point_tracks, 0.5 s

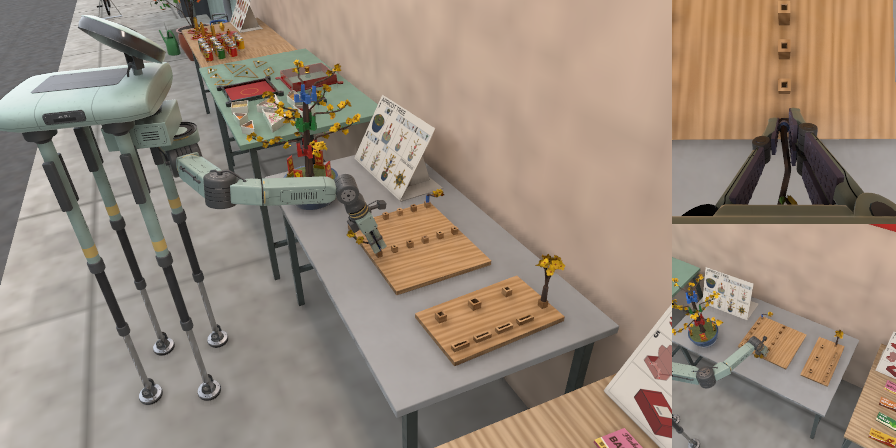R 132 65 1692, 42 68 60, 34 50 -80, 12. Base. Camera 1070, -8 -83 -56
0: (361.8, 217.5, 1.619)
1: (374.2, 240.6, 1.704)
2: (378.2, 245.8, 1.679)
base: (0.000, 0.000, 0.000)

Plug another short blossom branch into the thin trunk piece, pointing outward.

0: (357.9, 200.0, 1.603)
1: (371.1, 225.2, 1.683)
2: (373.6, 228.4, 1.667)
